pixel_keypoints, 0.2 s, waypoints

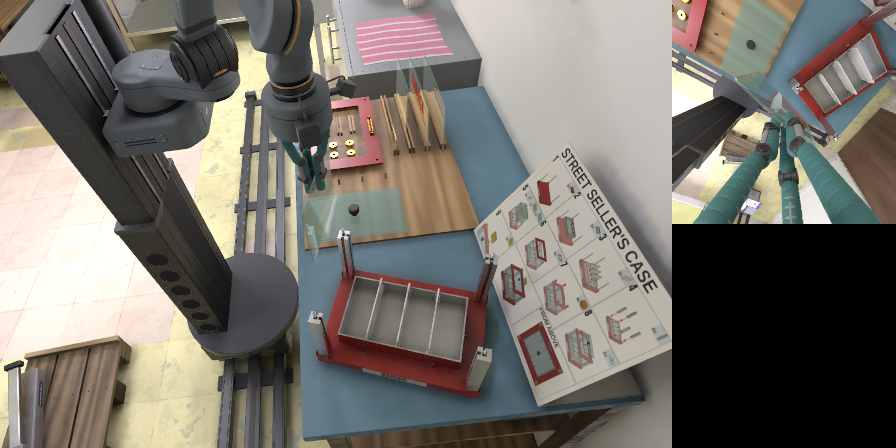R -40 -74 781, 10 61 78, 97 11 -21, 9. Base. Camera 875, -10 -62 -77

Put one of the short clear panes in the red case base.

R469408399474486411487488412 B500500500
